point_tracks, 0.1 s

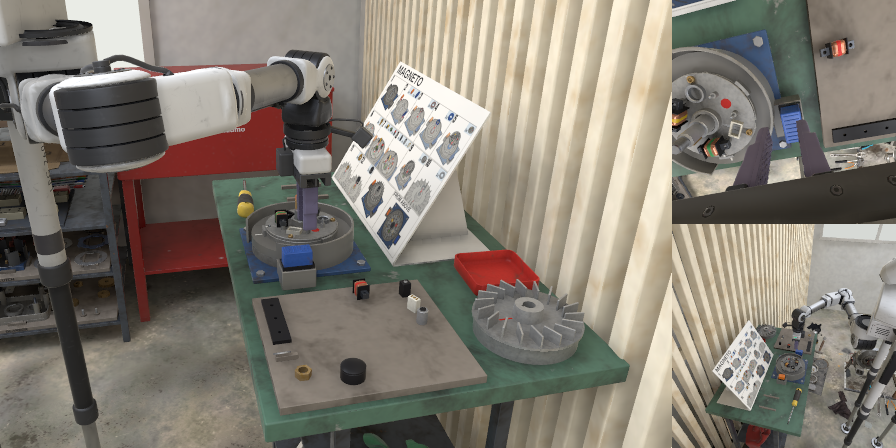R -46 -11 996, -2 90 43, 27 42 -86, 28. Base. Camera 519, 2 -90 -43
0: (306.1, 143.3, 0.944)
1: (302.5, 210.0, 1.017)
2: (309.6, 222.5, 0.975)
base: (0.000, 0.000, 0.000)

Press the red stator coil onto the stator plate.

0: (330.0, 164.6, 0.921)
1: (324.8, 231.6, 0.993)
2: (333.6, 245.1, 0.952)
